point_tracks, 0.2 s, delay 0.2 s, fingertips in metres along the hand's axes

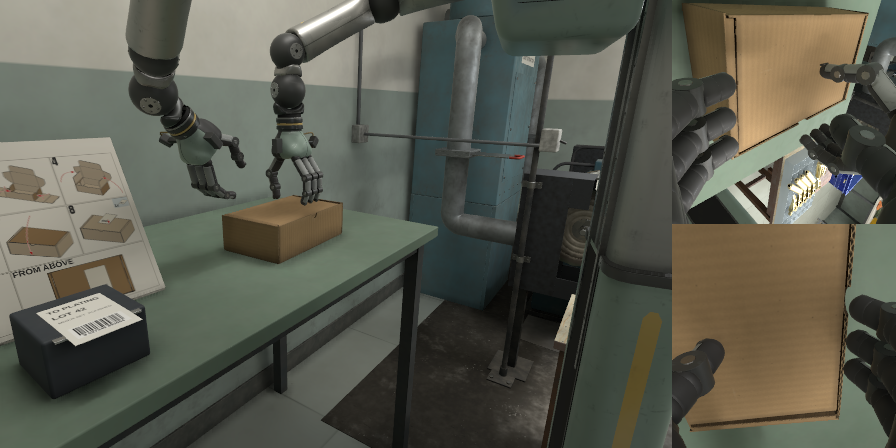R -102 -70 987, 2 96 26, 86 12 -50, 79, tips 0 -49 145, 23 48 147, 0 48 147, -23 48 147. L -222 -100 884, 36 52 78, 37 -84 39, 60, tips 0 39 145, 23 -38 147, 0 -39 146, -23 -38 146. Base. Camera 336, 2 -96 -28
0: (289.4, 141.3, 0.956)
1: (275.2, 191.3, 1.012)
2: (309.0, 195.0, 0.962)
3 thumb: (0.000, -0.049, 0.145)
4 index: (0.023, 0.048, 0.147)
5 middle: (0.000, 0.048, 0.147)
6 ring: (-0.023, 0.048, 0.147)
10: (194.6, 137.1, 0.791)
11: (238.7, 160.8, 0.900)
12: (220.7, 191.2, 0.868)
13 thumb: (0.000, 0.039, 0.145)
14 index: (0.023, -0.038, 0.147)
15 middle: (0.000, -0.039, 0.146)
16 ring: (-0.023, -0.038, 0.146)
base: (0.000, 0.000, 0.000)

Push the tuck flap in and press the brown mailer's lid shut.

0: (289.5, 150.8, 0.968)
1: (271.3, 197.0, 1.029)
2: (304.6, 205.1, 0.981)
3 thumb: (0.000, -0.050, 0.145)
5 middle: (0.000, 0.048, 0.146)
10: (194.6, 137.1, 0.791)
11: (238.6, 160.8, 0.900)
12: (220.6, 191.3, 0.868)
15 middle: (0.000, -0.038, 0.146)
16 ring: (-0.023, -0.039, 0.147)
